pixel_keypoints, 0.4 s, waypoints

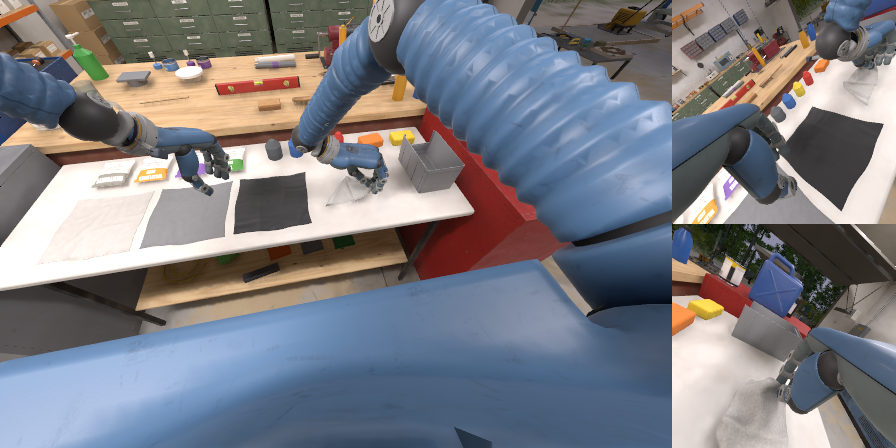R 131 -163 869, 33 53 78, 94 -23 -24, 0, tips 27 69 195, 37 92 199, 7 89 198, -22 87 194. L -384 -138 708, 0 58 81, -29 78 -55, 49, tips 27 -37 198, 37 -111 199, 7 -112 199, -22 -113 194. Camera 1473, 0 -58 -81

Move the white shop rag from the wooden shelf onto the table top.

R529408521532443520537441520t503514495i499486495m500496498r500501500 L359385500t500500500i500500500m500501500r500500500
